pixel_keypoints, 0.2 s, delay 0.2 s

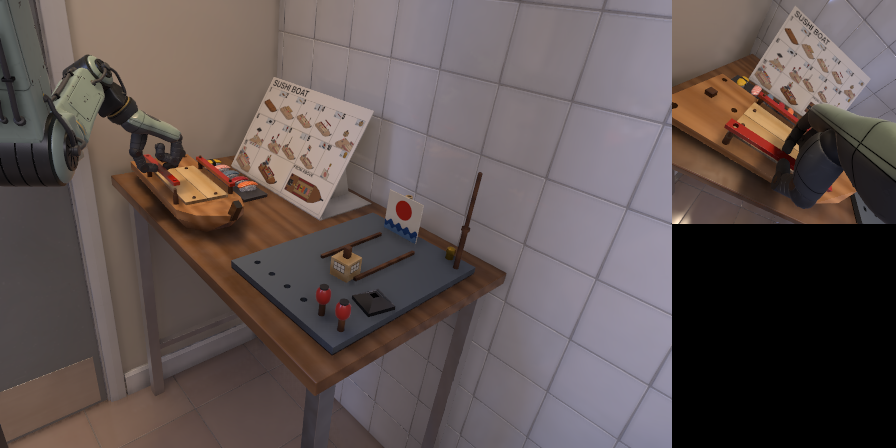R -414 -123 1094, -6 88 47, 81 -24 54, 3, tips 23 40 128, 25 69 130, 8 54 76, -13 52 67. Base. Camera 1372, 10 -88 -46

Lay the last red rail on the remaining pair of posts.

R320353502323427505329424502t500504499i501496498m500500500r500500500 B500500500
